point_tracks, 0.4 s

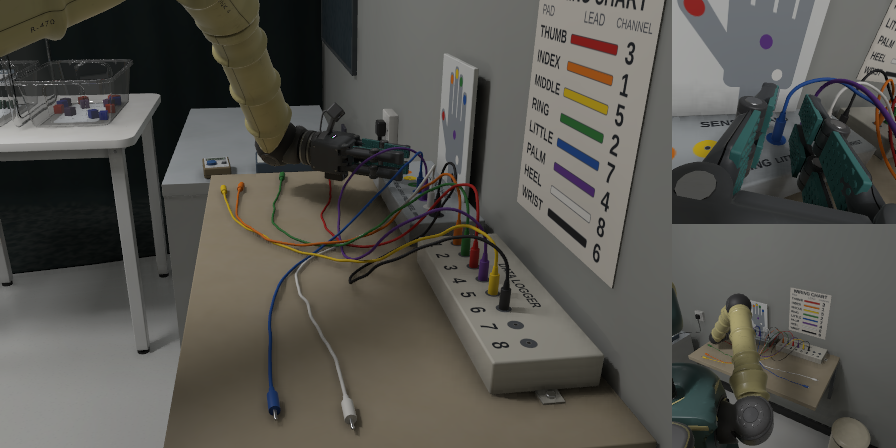R 105 -108 1126, 92 19 -34, -39 40 -83, 23. Base. Camera 1219, 0 -92 -38
0: (331.7, 150.5, 1.167)
1: (398.9, 157.1, 1.144)
2: (391.1, 165.0, 1.108)
base: (0.000, 0.000, 0.000)

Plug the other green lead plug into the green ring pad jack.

0: (311.8, 122.2, 1.182)
1: (375.1, 141.2, 1.162)
2: (364.2, 151.9, 1.131)
